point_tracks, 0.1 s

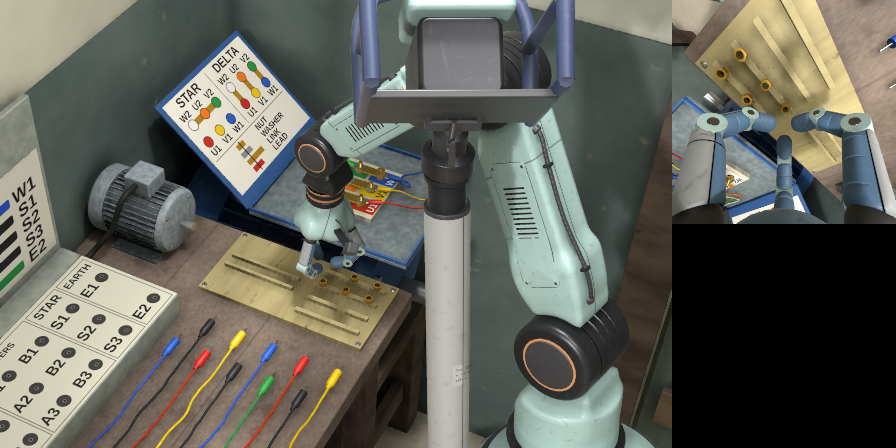R -20 67 1829, -2 73 68, -100 -6 3, 20, tips 0 -18 132, 15 9 132, -15 9 133. Base. Camera 1344, 2 -74 -67
0: (323.9, 209.7, 1.747)
1: (334.9, 264.7, 1.828)
2: (310.5, 263.3, 1.829)
3: (0.000, -0.018, 0.132)
4: (0.015, 0.009, 0.132)
5: (-0.015, 0.009, 0.133)
base: (0.000, 0.000, 0.000)

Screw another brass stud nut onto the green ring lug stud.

0: (323.6, 215.5, 1.752)
1: (334.6, 269.7, 1.834)
2: (310.0, 269.7, 1.833)
3: (0.000, -0.018, 0.133)
5: (-0.016, 0.009, 0.133)
